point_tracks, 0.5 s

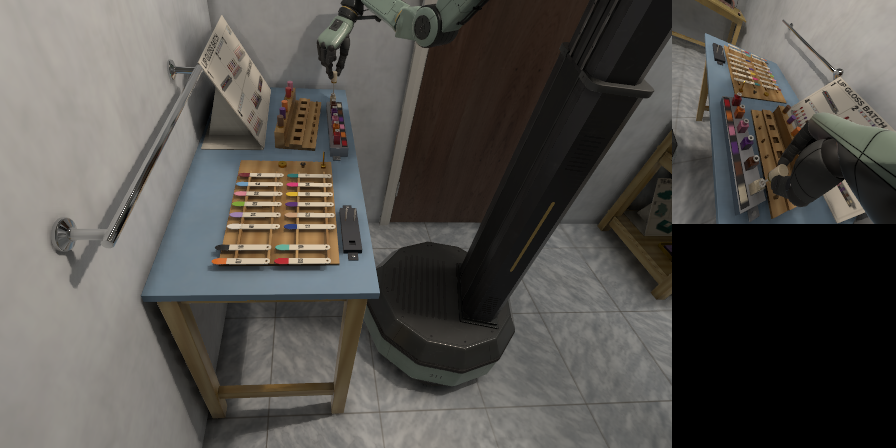R -7 -513 1255, -6 72 69, -69 47 -55, 5, tips 20 38 148, 21 72 150, 8 54 76, -14 52 68. Base. Camera 1415, 6 -72 -69
0: (335.2, 33.7, 1.172)
1: (335.6, 70.7, 1.262)
2: (330.4, 72.6, 1.248)
3: (0.020, 0.038, 0.148)
4: (0.021, 0.072, 0.150)
5: (0.008, 0.054, 0.076)
6: (-0.014, 0.052, 0.068)
base: (0.000, 0.000, 0.000)

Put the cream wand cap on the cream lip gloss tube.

0: (335.1, 36.1, 1.177)
1: (334.6, 72.9, 1.266)
2: (331.1, 74.5, 1.254)
3: (0.022, 0.051, 0.144)
4: (0.023, 0.060, 0.146)
5: (0.008, 0.053, 0.077)
6: (-0.014, 0.051, 0.068)
